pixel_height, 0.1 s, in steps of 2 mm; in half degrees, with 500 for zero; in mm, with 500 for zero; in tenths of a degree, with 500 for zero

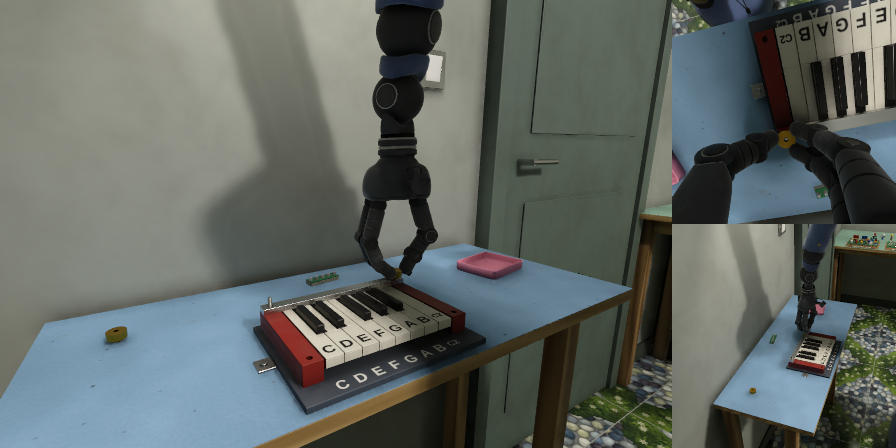R 98 180 553, 1 100 1, -97 2 -23, 13, tips 0 -18 176, 15 17 177, -15 17 178. Base. Camera 1047, 0 20 98, 100 1 0

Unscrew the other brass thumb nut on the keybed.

R394263434499451500487t500519492i500489496m500487495 B500500500
